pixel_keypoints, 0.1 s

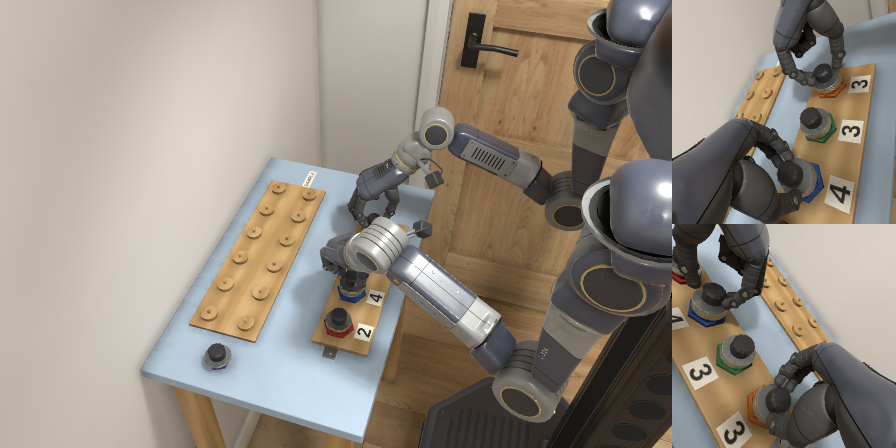R 82 -13 1236, 1 70 72, -99 12 -11, 32, tips 14 23 124, 24 70 125, 6 70 126, -10 40 61, -21 39 56. L 30 101 1121, 1 70 71, 46 63 -62, 32, tips 15 -23 124, 24 -70 125, 7 -71 125, -10 -40 64, -22 -39 56. Base. Camera 935, 0 -70 -72

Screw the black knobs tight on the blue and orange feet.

R539425500548481507526497494t500500500i500500500m500500500r500500501l500500501 L516512501527587505503566498t500500500i500501500m500500500r500500501l501500502
